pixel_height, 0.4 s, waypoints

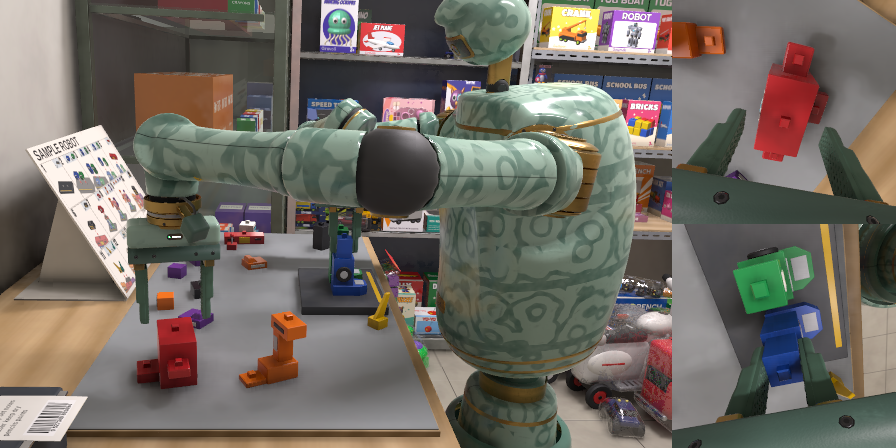R 28 301 1016, 0 100 0, 100 0 9, 26. L -196 315 728, 0 100 0, -95 0 -32, 66. Base. Camera 416, 1 25 97, 100 -5 0

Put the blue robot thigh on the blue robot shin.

R343242117501500501515 L175309101 B500500500
